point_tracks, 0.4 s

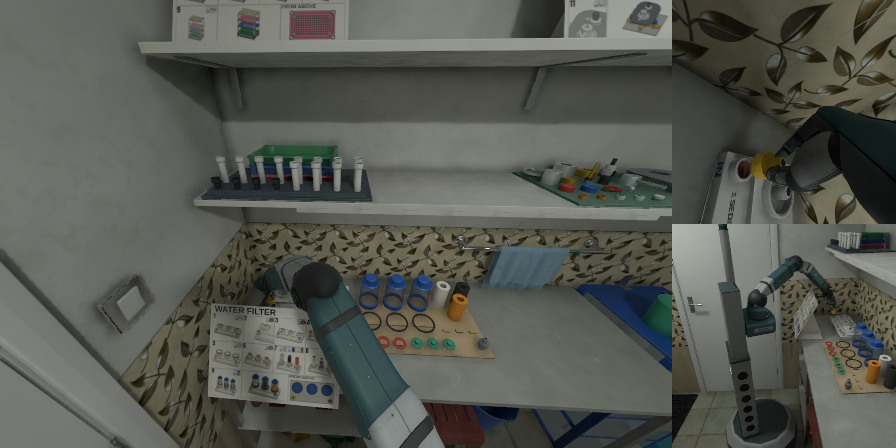R -277 298 939, 14 69 71, -83 -31 47, 4, tips 15 34 125, 16 60 126, 7 45 62. Base. Camera 847, 0 -86 -50
0: (257.9, 279.2, 0.854)
1: (270.9, 295.3, 0.933)
2: (266.9, 292.7, 0.944)
3: (0.015, 0.034, 0.125)
4: (0.016, 0.060, 0.126)
5: (0.007, 0.045, 0.062)
base: (0.000, 0.000, 0.000)

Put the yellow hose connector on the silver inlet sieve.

0: (258.9, 282.7, 0.862)
1: (271.4, 298.2, 0.942)
2: (268.1, 296.0, 0.952)
3: (0.016, 0.042, 0.122)
4: (0.017, 0.053, 0.123)
